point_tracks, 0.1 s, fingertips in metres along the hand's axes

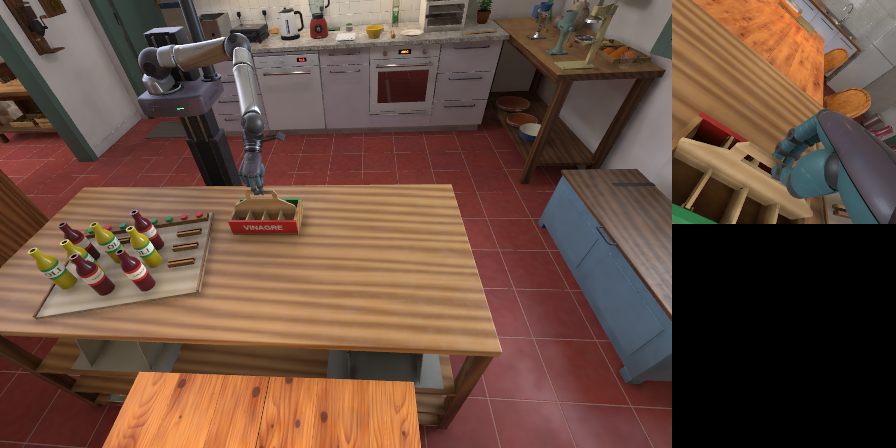R -276 -122 1157, 7 80 60, -9 60 -79, 0, tips 15 41 124, 23 54 125, 6 54 125, -10 43 56, -22 42 51. Base. Camera 860, -7 -72 -69
0: (252.1, 159.6, 1.085)
1: (260.2, 188.3, 1.165)
2: (258.7, 191.1, 1.150)
3 thumb: (0.015, 0.041, 0.124)
4 index: (0.023, 0.054, 0.125)
5 middle: (0.006, 0.054, 0.125)
6 ring: (-0.010, 0.043, 0.056)
7 little: (-0.022, 0.042, 0.051)
base: (0.000, 0.000, 0.000)

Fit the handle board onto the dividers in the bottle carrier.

0: (252.7, 161.3, 1.090)
1: (260.7, 189.8, 1.170)
2: (259.2, 192.6, 1.154)
3 thumb: (0.023, 0.087, 0.091)
4 index: (0.017, 0.026, 0.109)
5 middle: (0.004, 0.030, 0.109)
7 little: (-0.021, 0.042, 0.051)
